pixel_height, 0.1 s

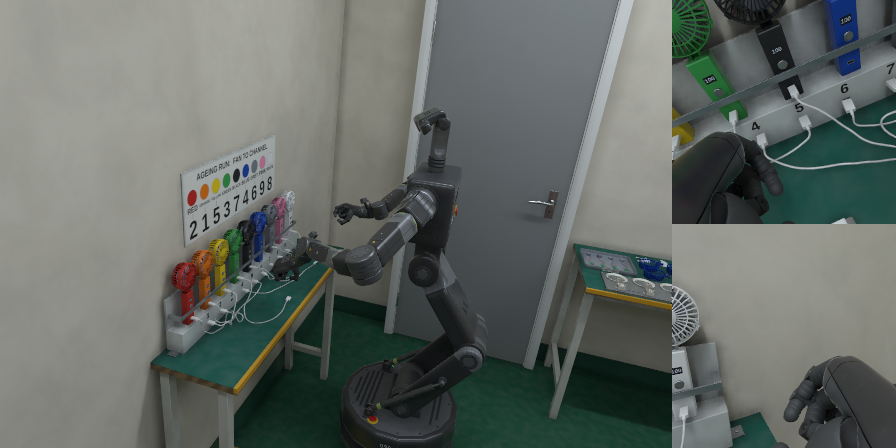R 57 862 2145, -74 67 -10, -42 -34 84, 9, tips 17 30 106, 18 64 108, 6 43 74, -10 40 66, -21 39 59. L -125 914 1637, 7 96 27, 97 0 -25, 12, tips 18 -28 107, 17 -66 108, 6 -44 74, -10 -40 66, -22 -39 60. Base. Camera 1023, 3 38 92, 100 -7 0

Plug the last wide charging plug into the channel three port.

R334219161500500500499t500500500i500500500m499500500r500500500l501500499 L285279105500500500500t500500500i500500500m500500500r500500500l500500499 B500500500
